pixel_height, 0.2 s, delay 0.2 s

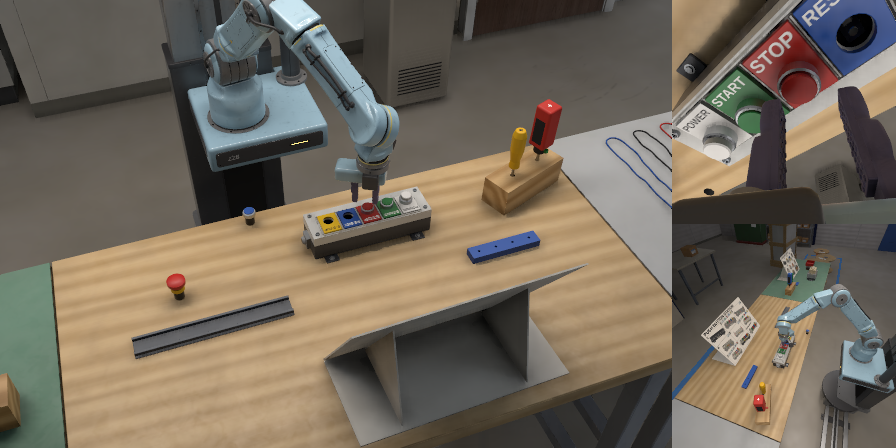R 60 1063 1150, 1 100 0, -98 1 19, 32. Base. Camera 1170, -1 70 71, 100 2 0

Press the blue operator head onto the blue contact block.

R335189118500500500508 B500500500
